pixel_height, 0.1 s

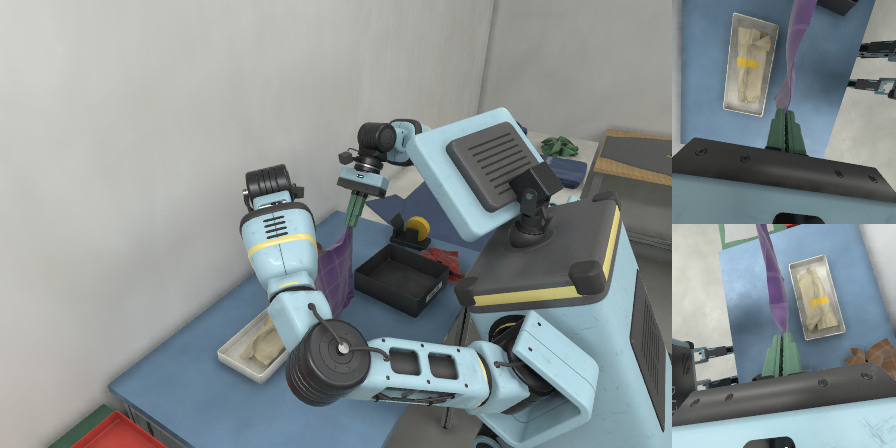R 33 529 923, -30 84 -46, -84 0 55, 2. L -87 529 731, 13 97 20, 84 0 -54, 2. Base. Camera 821, 0 50 86, 100 1 0

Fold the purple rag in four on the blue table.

R350220293500500500501 L294268292500500500498 B500500500
